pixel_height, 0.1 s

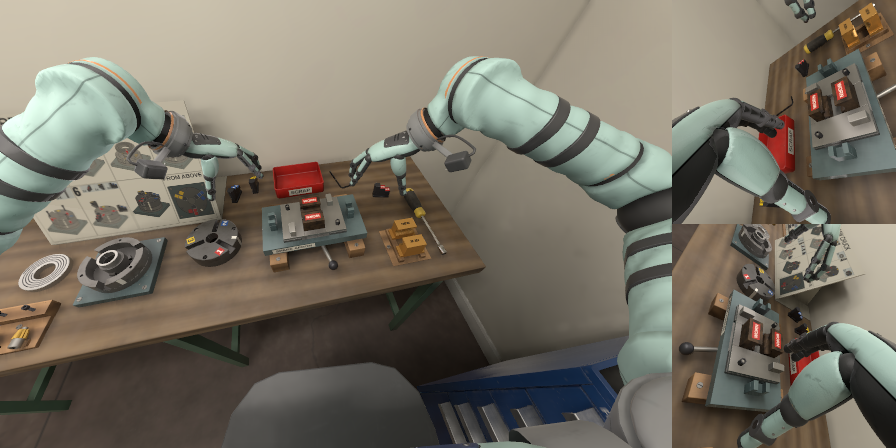R 86 300 327, 0 100 0, -95 0 30, 81, tips 13 -10 103, 18 89 104, 3 90 105. L -190 299 326, 0 100 0, -74 0 -67, 81, tips 13 10 103, 18 -89 104, 3 -90 105. Base. Camera 508, 1 79 61, 100 -1 0

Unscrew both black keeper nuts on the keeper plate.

R376189194t500500500i500500500m500500500 L237188195
